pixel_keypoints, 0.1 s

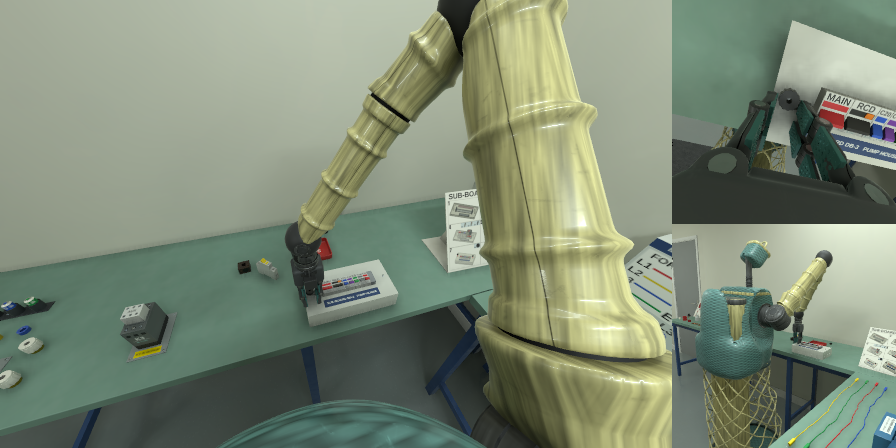R -76 215 676, 1 78 62, 96 -17 21, 28. Base. Camera 675, 0 -78 -62

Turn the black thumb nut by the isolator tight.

R472559523467600520482595520 B500500501
